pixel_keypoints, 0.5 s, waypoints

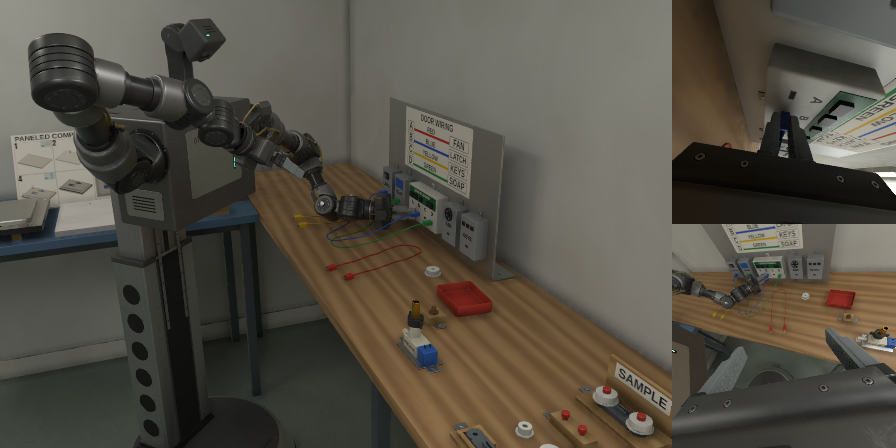R -126 -127 1377, 54 35 76, 72 27 -64, 110. L 246 -33 1977, 96 8 -26, -1 -94 -35, 12. Base. Camera 1568, -2 -94 -35

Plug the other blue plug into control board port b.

R409378500 L538479501575471499574494502
